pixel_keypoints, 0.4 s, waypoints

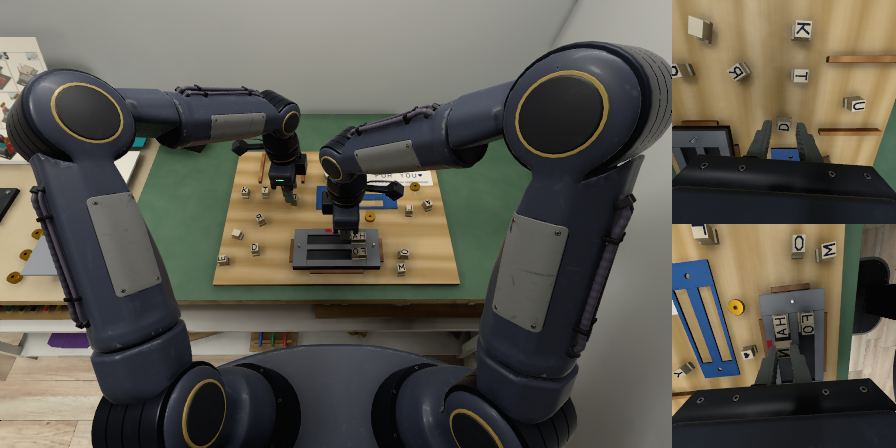R 19 11 704, 1 54 84, -1 84 -54, 17. L -107 -78 784, 1 53 85, 9 -84 53, 33. Base. Head 0 58. Camera 1496, 0 -54 -84

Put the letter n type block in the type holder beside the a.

R508464525507507515507519529 L447396499456437499452463499 B500500500
